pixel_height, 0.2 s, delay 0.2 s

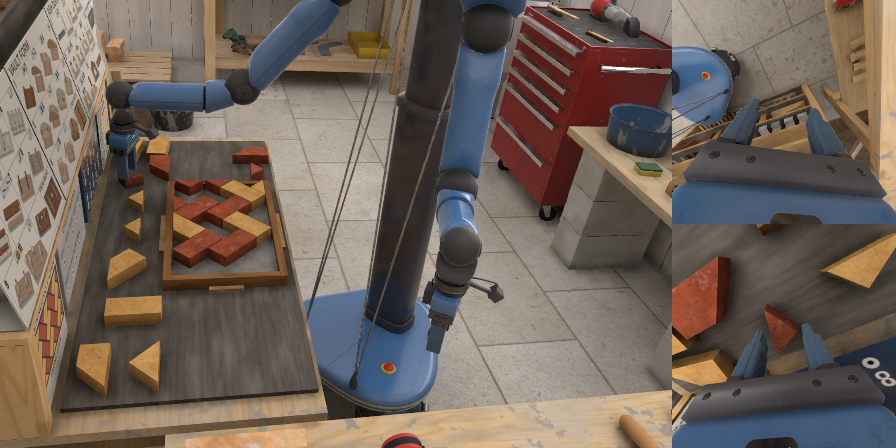R -501 906 1591, 0 100 0, -9 0 -100, 49. L 298 880 975, 0 100 0, -37 0 -93, 66. Base. Camera 971, 5 54 84, 100 -10 0

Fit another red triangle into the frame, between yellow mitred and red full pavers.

R127173050500500500472 L437334091 B500500500
